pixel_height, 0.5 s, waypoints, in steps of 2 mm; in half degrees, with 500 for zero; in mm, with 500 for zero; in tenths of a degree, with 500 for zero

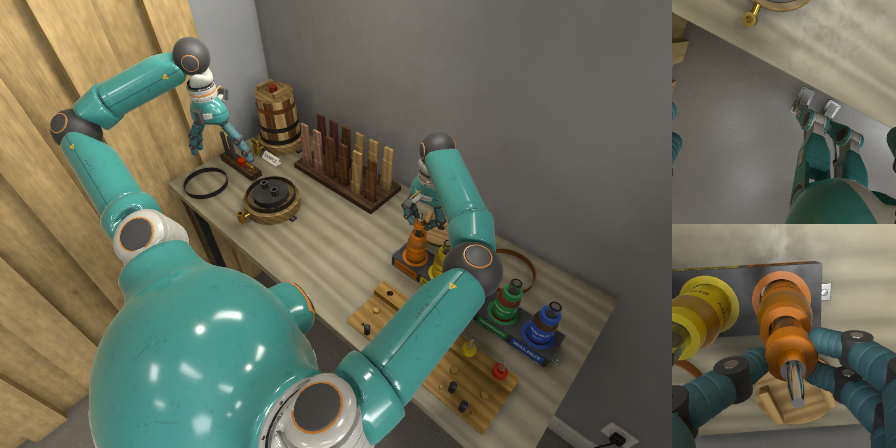R 186 727 688, -2 100 4, -71 -4 70, 20, tips 0 -16 143, 12 22 145, -12 19 146. L -308 554 787, 0 100 0, 94 0 -33, 126, tips 0 75 145, 12 -74 147, -12 -74 147. Base. Camera 1726, -4 72 69, 100 5 0

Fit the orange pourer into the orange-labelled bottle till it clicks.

R422220502498500500485t500531482i500472489m500473488 L221150586 B500500500
